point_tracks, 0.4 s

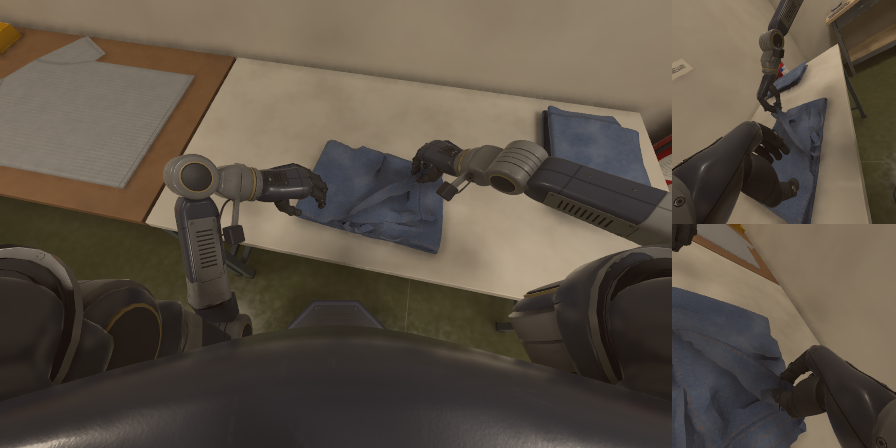R 208 -120 634, -7 28 96, -51 -83 21, 0, tips 18 41 123, 21 55 127, 9 53 127, -12 47 121, -28 88 110. L -60 -37 556, 25 32 92, -91 39 11, 36, tips 15 -21 124, 21 -73 126, 4 -72 125, -13 -73 122, -28 -75 109. Base. Head 0 66. Camera 1457, 0 -40 -91
0: (440.8, 147.8, 0.520)
1: (420.5, 178.1, 0.632)
2: (415.8, 171.8, 0.636)
3: (0.018, 0.041, 0.123)
4: (0.021, 0.055, 0.127)
5: (0.009, 0.053, 0.127)
6: (-0.012, 0.047, 0.121)
7: (-0.028, 0.088, 0.110)
10: (283.9, 180.2, 0.446)
11: (295.9, 211.1, 0.559)
12: (319.1, 200.8, 0.553)
13: (0.015, -0.021, 0.124)
14: (0.021, -0.073, 0.126)
15: (0.004, -0.072, 0.125)
16: (-0.013, -0.073, 0.122)
17: (-0.028, -0.075, 0.109)
base: (0.000, 0.000, 0.000)
head: (0.000, 1.152)

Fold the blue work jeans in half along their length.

0: (451.5, 168.8, 0.522)
1: (428.0, 191.5, 0.637)
2: (424.7, 184.4, 0.640)
3: (0.020, 0.074, 0.104)
4: (0.019, 0.031, 0.115)
5: (0.005, 0.039, 0.119)
7: (-0.027, 0.089, 0.110)
10: (283.9, 180.3, 0.446)
11: (295.9, 211.1, 0.559)
12: (319.1, 200.9, 0.553)
